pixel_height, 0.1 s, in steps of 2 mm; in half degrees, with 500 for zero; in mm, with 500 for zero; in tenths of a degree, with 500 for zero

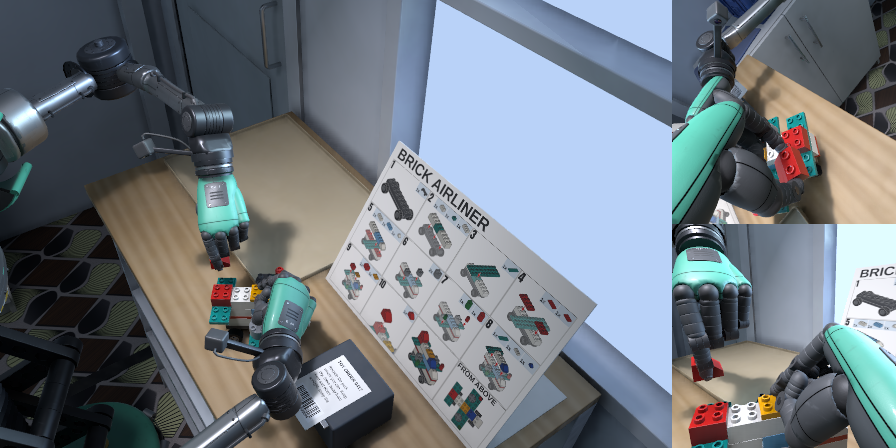R -116 769 658, -41 55 73, 50 -54 68, 0, tips 21 44 80, 18 47 124, 6 44 75, -10 40 66, -22 39 60. L -196 746 708, -2 100 1, -22 -1 98, 15, tips 15 -26 124, 15 -67 125, 7 -45 62, -10 -43 56, -22 -42 51. Base. Camera 1717, 0 69 72, 100 0 0

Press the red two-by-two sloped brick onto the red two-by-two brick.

R263286474t500501500i500501501m500500500r500500500l500500500 L217273483499521500485t501487497i502514496m500500500r500500500l500500500 B500500500
